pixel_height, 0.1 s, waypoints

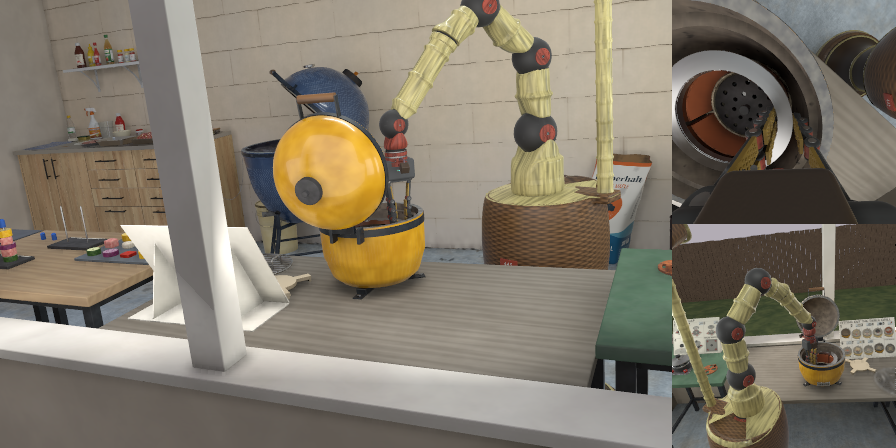R 135 497 1909, -1 100 0, 97 1 23, 26. Base. Camera 671, -3 25 97, 99 11 0

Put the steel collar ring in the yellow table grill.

R400219175500500501475 B500501500
